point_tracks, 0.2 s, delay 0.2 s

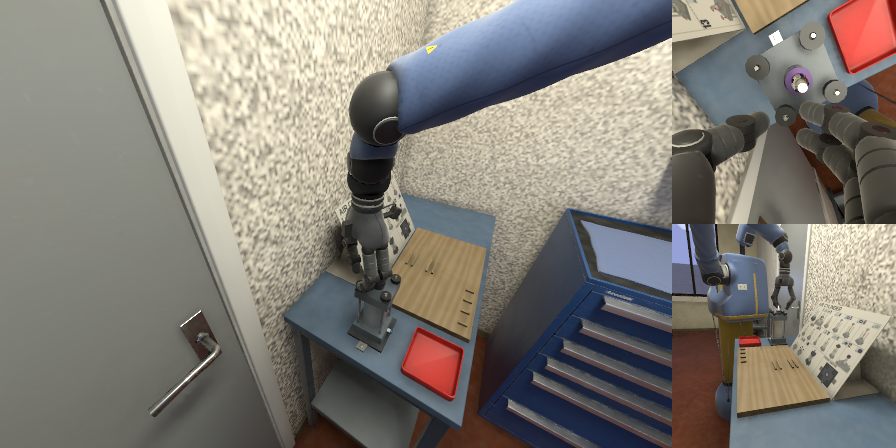R 60 113 551, 1 83 56, 44 50 -75, 28, tips 0 -26 176, 15 25 178, -15 24 178. Base. Camera 619, 0 -83 -56
0: (364.2, 229.8, 0.485)
1: (355.9, 266.0, 0.569)
2: (366.8, 279.7, 0.533)
3: (0.000, -0.026, 0.176)
4: (0.015, 0.025, 0.178)
5: (-0.015, 0.024, 0.178)
base: (0.000, 0.000, 0.000)

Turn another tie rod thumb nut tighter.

0: (364.7, 230.6, 0.485)
1: (356.0, 266.6, 0.570)
2: (366.9, 280.4, 0.534)
5: (-0.015, 0.025, 0.178)
